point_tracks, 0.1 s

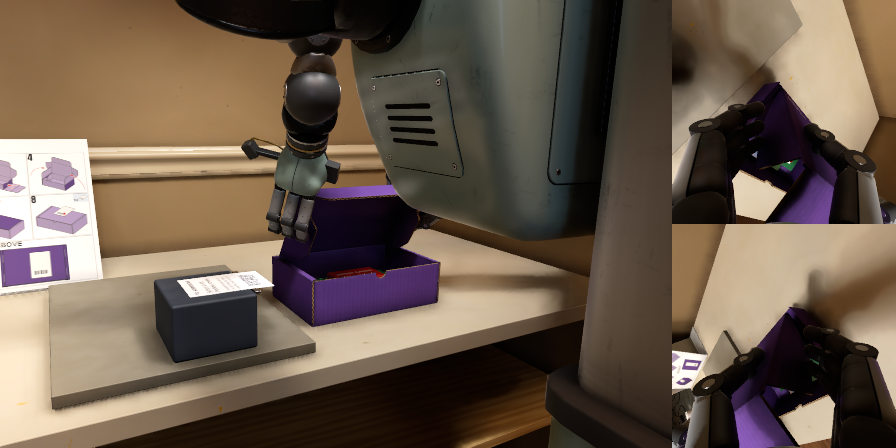R 129 -29 963, -44 72 54, 84 55 -4, 45, tips 0 -32 145, 23 31 147, 0 31 147, -23 30 147. L -62 -11 856, -13 69 71, 32 -65 69, 45, tips 0 33 145, 23 -31 146, 0 -30 146, -23 -30 146. Base. Camera 321, 2 -98 -20
0: (440.8, 156.3, 0.898)
1: (390.2, 197.8, 0.964)
2: (419.8, 217.0, 0.961)
3: (0.000, -0.032, 0.145)
4: (0.023, 0.031, 0.147)
5: (0.000, 0.031, 0.147)
6: (-0.023, 0.030, 0.147)
10: (303.6, 160.0, 0.771)
11: (304.4, 204.0, 0.879)
12: (289.7, 229.7, 0.834)
13: (0.000, 0.033, 0.145)
14: (0.023, -0.031, 0.146)
15: (0.000, -0.030, 0.146)
16: (-0.023, -0.030, 0.146)
base: (0.000, 0.000, 0.000)

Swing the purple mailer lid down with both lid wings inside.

0: (450.6, 174.5, 0.881)
1: (396.1, 210.0, 0.952)
2: (424.6, 230.9, 0.952)
3: (0.000, -0.032, 0.146)
6: (-0.023, 0.028, 0.147)
10: (312.4, 181.1, 0.753)
11: (309.5, 217.7, 0.865)
12: (294.2, 245.9, 0.824)
13: (0.000, 0.032, 0.145)
15: (0.000, -0.031, 0.146)
16: (-0.023, -0.029, 0.147)
